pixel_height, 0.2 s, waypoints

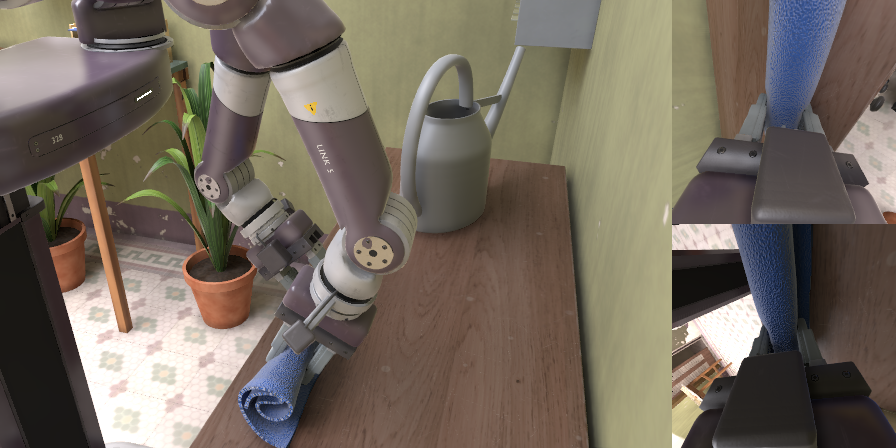R -53 473 526, -42 89 18, 85 46 -24, 36. L -12 483 667, 64 72 -27, -70 69 18, 46. Base. Camera 518, 0 48 88, 100 1 0

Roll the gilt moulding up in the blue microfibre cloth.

R293357050501500499540 L328297034502501502491 B500500500
